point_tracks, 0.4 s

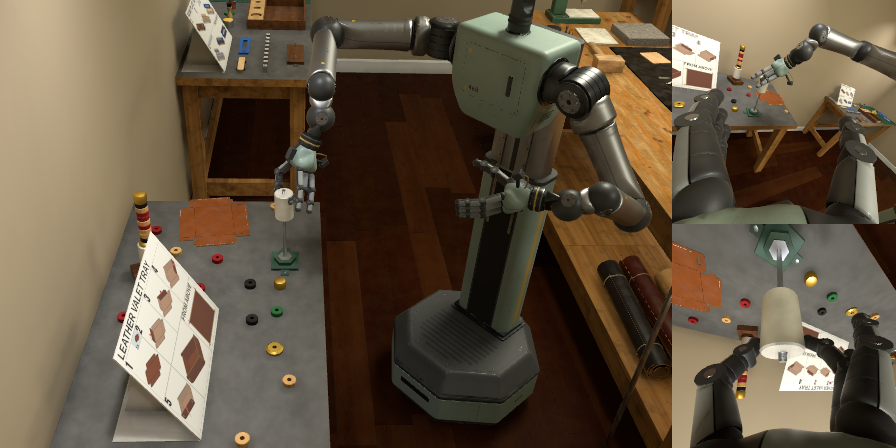R -139 -81 1895, -42 88 22, 66 46 -59, 44, tips 0 -33 145, 23 81 144, 0 28 146, -23 81 144. L 333 -94 1700, -91 -21 36, 38 -77 50, 126, tips 0 76 145, 23 -74 147, 0 -74 147, -23 -74 147. Base. Camera 1291, 4 -81 -59
0: (302.5, 154.3, 1.869)
1: (277.5, 188.7, 1.914)
2: (291.7, 198.7, 1.876)
3: (0.000, -0.033, 0.145)
4: (0.023, 0.081, 0.144)
5: (0.000, 0.028, 0.146)
6: (-0.023, 0.081, 0.144)
10: (518.6, 194.6, 1.657)
11: (478.0, 163.3, 1.737)
12: (461.2, 207.5, 1.663)
13: (0.000, 0.076, 0.145)
14: (0.023, -0.074, 0.147)
15: (0.000, -0.074, 0.147)
16: (-0.023, -0.074, 0.147)
base: (0.000, 0.000, 0.000)

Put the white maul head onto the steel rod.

0: (302.1, 180.1, 1.918)
1: (279.2, 214.2, 1.958)
2: (290.0, 222.1, 1.929)
3: (0.000, -0.006, 0.136)
5: (0.000, -0.010, 0.129)
10: (518.8, 194.6, 1.657)
11: (478.2, 163.3, 1.737)
12: (461.5, 207.5, 1.663)
